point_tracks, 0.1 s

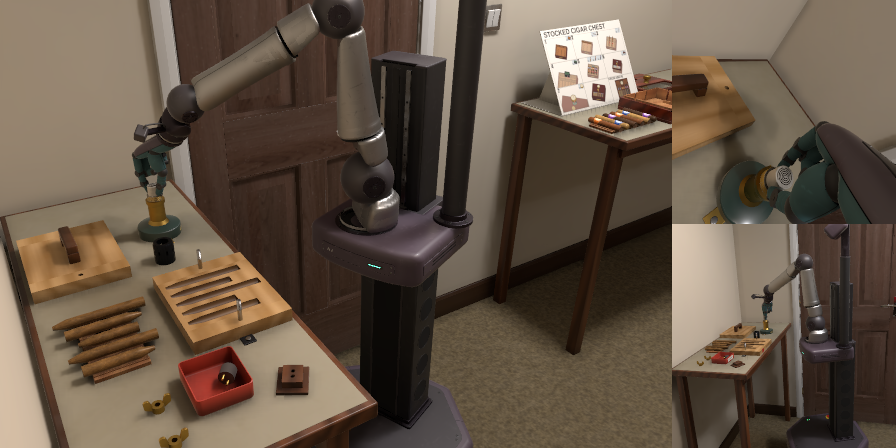R -405 -79 1367, -1 89 46, -85 -25 46, 10, tips 17 29 124, 16 63 125, 7 45 63, -10 43 56, -22 42 51. Base. Camera 674, -1 -88 -47
0: (145.2, 135.9, 1.311)
1: (157.4, 188.9, 1.360)
2: (147.9, 186.0, 1.373)
3: (0.017, 0.029, 0.124)
4: (0.016, 0.063, 0.125)
5: (0.007, 0.045, 0.063)
6: (-0.010, 0.043, 0.056)
7: (-0.022, 0.042, 0.051)
base: (0.000, 0.000, 0.000)

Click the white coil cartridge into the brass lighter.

0: (145.4, 137.7, 1.313)
1: (156.8, 189.9, 1.364)
2: (150.4, 188.0, 1.373)
3: (0.019, 0.059, 0.112)
4: (0.021, 0.033, 0.111)
